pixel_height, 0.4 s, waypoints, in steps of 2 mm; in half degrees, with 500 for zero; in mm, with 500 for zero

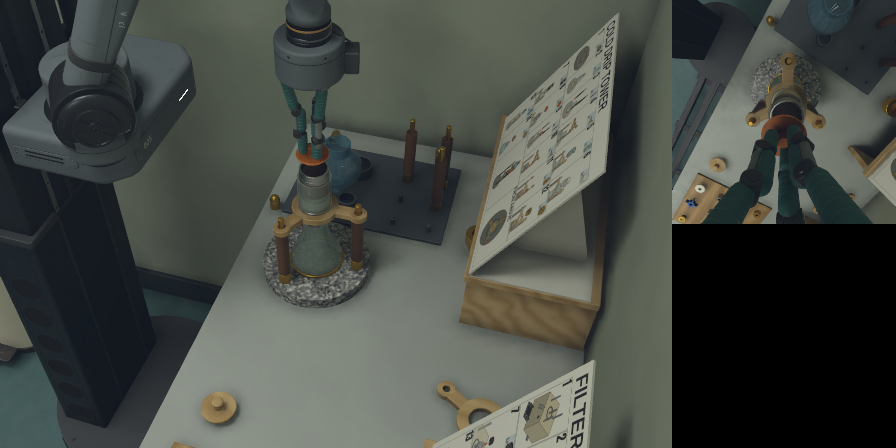R -36 792 945, 0 100 -1, 52 1 85, 13. Camera 1852, 0 72 70, 100 0 0

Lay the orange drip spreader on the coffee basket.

R312148522501500500495
